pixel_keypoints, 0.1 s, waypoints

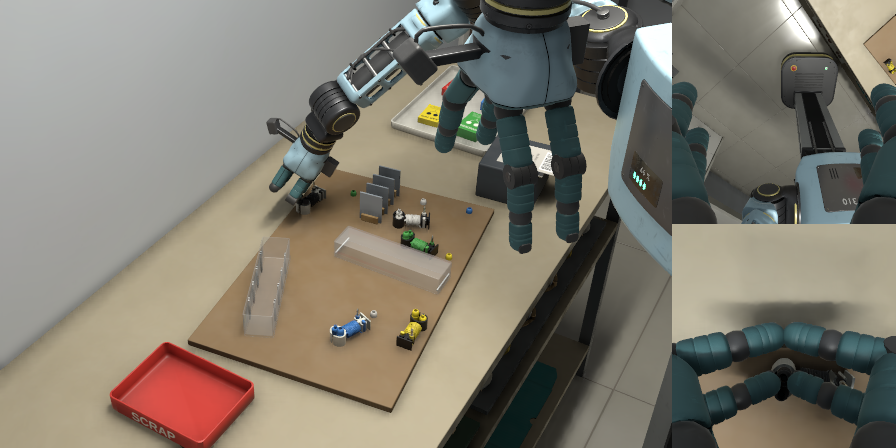R -87 -58 1697, -38 61 69, 41 -56 72, 0, tips 18 -7 108, 19 7 108, -19 10 108, -19 -10 108. L 126 -35 706, 0 79 61, -32 -58 75, 112, tips 19 66 131, 19 -66 131, -19 -66 131, -19 66 131. Base. Camera 1040, 0 -79 -61

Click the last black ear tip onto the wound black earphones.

R476387501448459500455447502t500500500i500500500m500499500r500501500 L685214499629364500707506500 B500500501
